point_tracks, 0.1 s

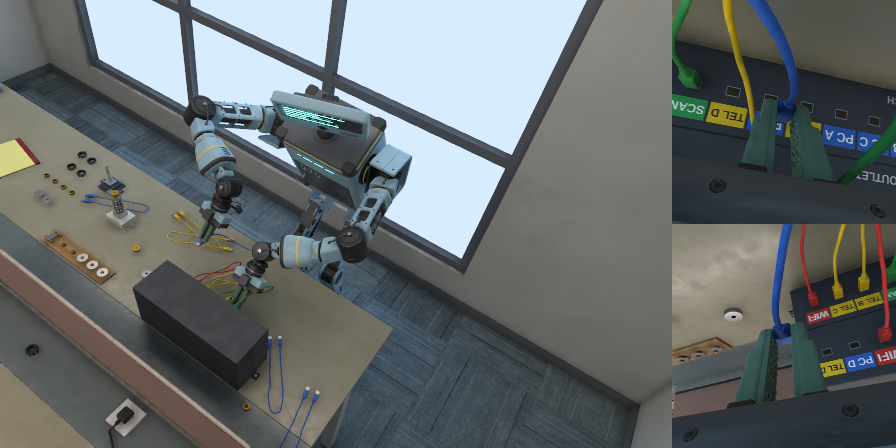R -471 47 1795, -48 83 28, 73 56 -40, 13. L -346 277 1738, -48 87 6, 83 48 -31, 13. Base. Camera 1568, 12 -68 -72
0: (217.4, 208.1, 1.762)
1: (200.6, 233.7, 1.801)
2: (206.3, 238.8, 1.788)
10: (251.7, 272.9, 1.732)
11: (238.9, 305.4, 1.733)
12: (231.7, 300.5, 1.743)
base: (0.000, 0.000, 0.000)

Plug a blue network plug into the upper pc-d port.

0: (213.7, 208.8, 1.768)
1: (196.5, 236.4, 1.790)
2: (200.4, 239.3, 1.783)
10: (250.0, 275.9, 1.750)
11: (236.0, 307.1, 1.754)
12: (231.6, 304.1, 1.760)
